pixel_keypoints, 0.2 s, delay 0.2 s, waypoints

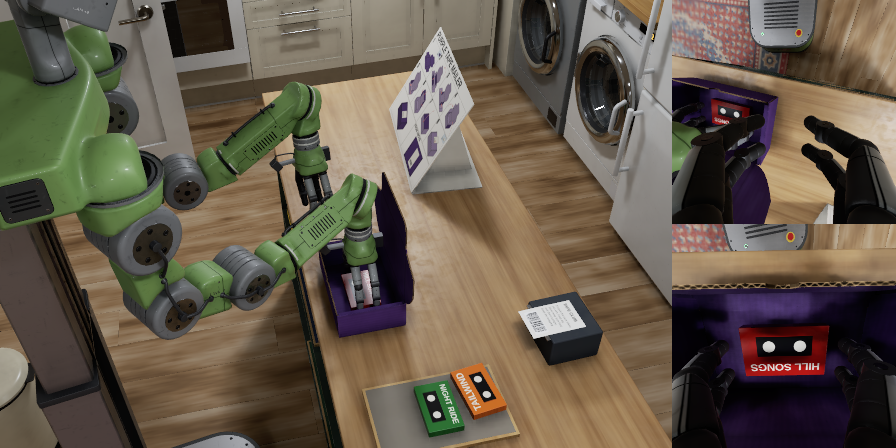R 57 132 1674, 6 75 66, -20 -64 75, 122, tips 19 -69 147, 18 69 146, -18 69 147, -18 -69 147. L -46 -47 1716, 12 86 49, -33 -43 84, 43, tips 18 29 147, 18 -29 147, -18 -29 147, -18 29 147. Base. Camera 2112, -5 -75 -66

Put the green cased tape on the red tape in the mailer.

R522502462532598461516529467t500499500i500501500m500502500r500499500 L472399500475460500484477500t500499500i500500500m500500500r500499500 B500499500
